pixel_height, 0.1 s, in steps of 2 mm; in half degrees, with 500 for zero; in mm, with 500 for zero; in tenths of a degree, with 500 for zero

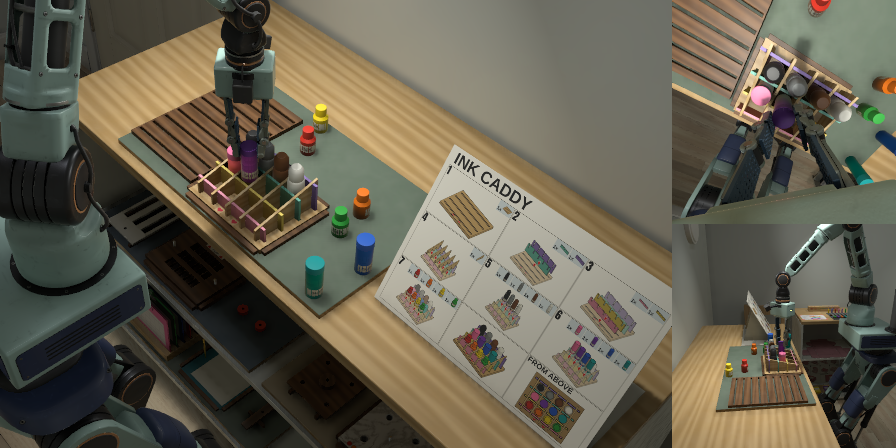R -109 965 1138, 1 100 0, 100 -1 -3, 30. Base. Camera 1910, 4 71 70, 100 -5 0

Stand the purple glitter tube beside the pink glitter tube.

R248152462500500500470
